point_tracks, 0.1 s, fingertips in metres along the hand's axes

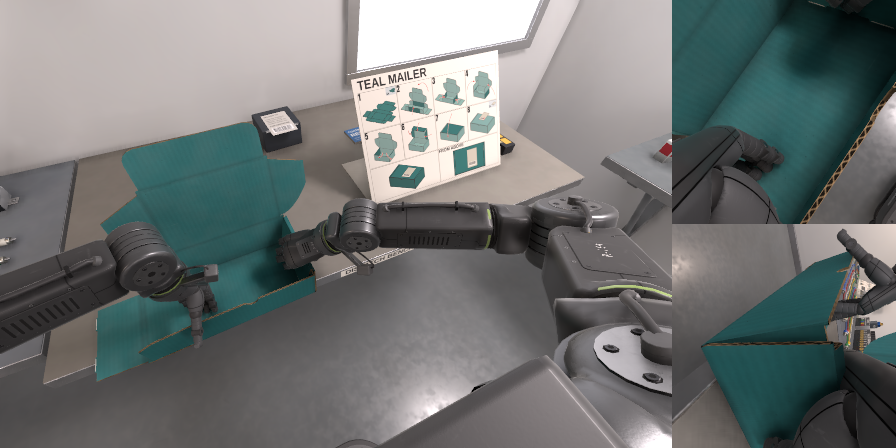R -81 70 660, -22 12 97, -90 35 -25, 14, tips 11 28 103, 18 55 104, 3 53 103, -10 52 101, -23 52 92. L -232 176 552, 14 94 31, 16 29 -94, 81, tips 13 12 103, 18 -89 104, 3 -91 105, -10 -90 102, -23 -87 86. Base. Camera 571, 0 -66 -75
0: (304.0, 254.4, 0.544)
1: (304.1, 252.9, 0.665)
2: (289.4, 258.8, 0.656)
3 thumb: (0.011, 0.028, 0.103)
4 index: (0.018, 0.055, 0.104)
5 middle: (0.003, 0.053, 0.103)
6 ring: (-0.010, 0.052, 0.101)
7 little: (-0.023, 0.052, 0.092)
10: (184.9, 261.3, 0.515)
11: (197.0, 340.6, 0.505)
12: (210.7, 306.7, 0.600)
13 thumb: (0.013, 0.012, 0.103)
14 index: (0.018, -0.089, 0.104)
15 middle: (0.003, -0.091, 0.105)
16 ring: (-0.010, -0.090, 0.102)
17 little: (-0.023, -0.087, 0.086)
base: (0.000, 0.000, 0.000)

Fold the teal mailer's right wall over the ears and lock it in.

0: (304.0, 259.1, 0.561)
1: (302.0, 258.7, 0.680)
2: (293.3, 262.3, 0.675)
3 thumb: (0.017, 0.057, 0.088)
4 index: (0.017, 0.037, 0.098)
5 middle: (0.003, 0.046, 0.101)
10: (187.7, 265.8, 0.528)
11: (198.6, 344.1, 0.512)
12: (212.8, 312.4, 0.608)
13 thumb: (0.012, 0.011, 0.104)
15 middle: (0.006, -0.105, 0.103)
17 little: (-0.023, -0.088, 0.085)
